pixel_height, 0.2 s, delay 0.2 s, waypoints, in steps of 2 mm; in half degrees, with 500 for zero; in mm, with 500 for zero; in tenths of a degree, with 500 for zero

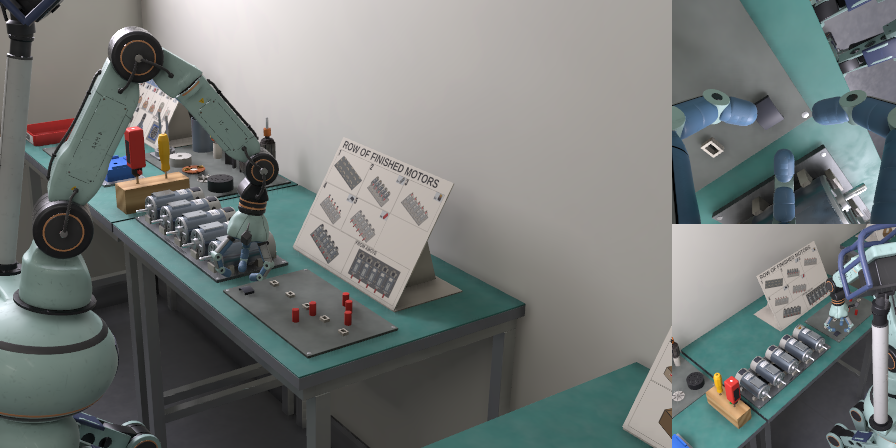R -206 874 1931, -18 98 -10, -86 -11 49, 48, tips 0 -31 132, 28 16 133, -28 16 133. Base. Camera 1722, 0 36 93, 100 0 0

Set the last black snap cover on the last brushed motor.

R240284412500500500499t500500500i501500500m500499500 B500500500
